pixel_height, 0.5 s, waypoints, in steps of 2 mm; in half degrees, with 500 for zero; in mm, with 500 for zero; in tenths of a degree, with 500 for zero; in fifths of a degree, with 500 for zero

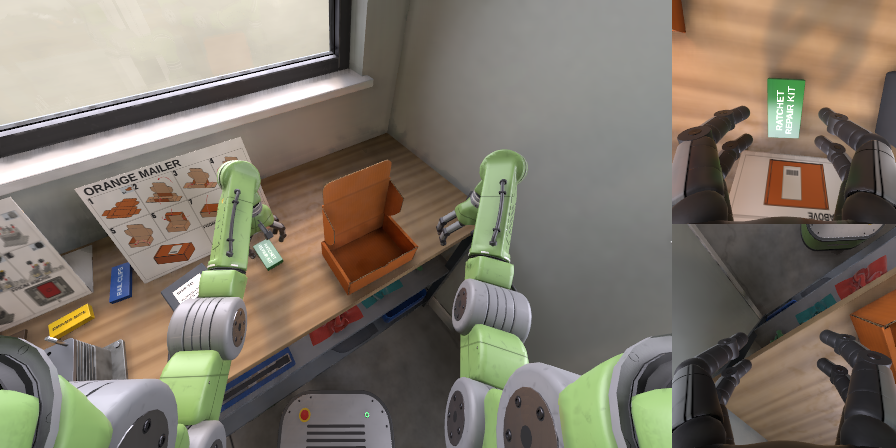R 359 618 434, 0 100 0, -100 0 1, 80, tips 18 -48 147, 18 48 147, -18 48 146, -18 -49 147. L -214 640 429, 0 100 0, -79 0 -61, 77, tips 19 46 147, 18 -46 147, -18 -46 147, -18 46 146. Base. Head 0 52. Camera 1561, 0 79 61, 100 0 0

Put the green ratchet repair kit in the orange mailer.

R458236472t500500500i500500501m500500501r500500500 L266251437500502500498t500498500i500502500m500502500r500497500 B500500500
